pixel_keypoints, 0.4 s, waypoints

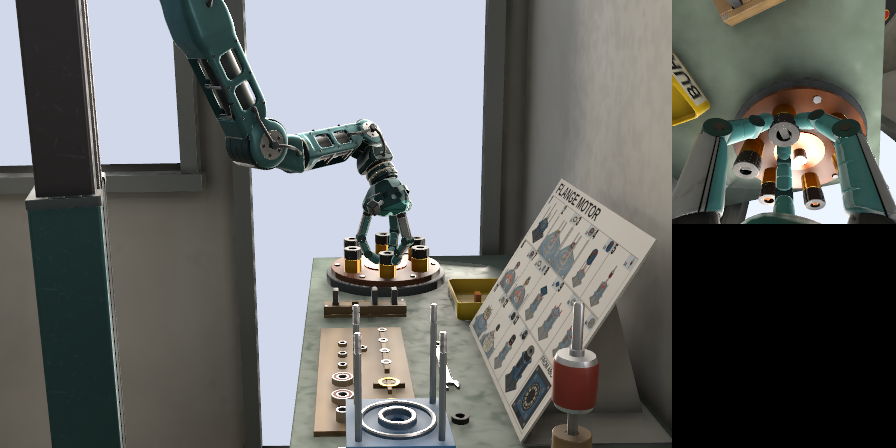R 104 66 1630, 2 97 23, -64 -16 75, 28, tips 0 -23 150, 19 11 150, -19 11 150. Camera 505, -2 -97 -23

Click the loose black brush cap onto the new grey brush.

R551457500556547503545542496t500524487i470482479m530483479
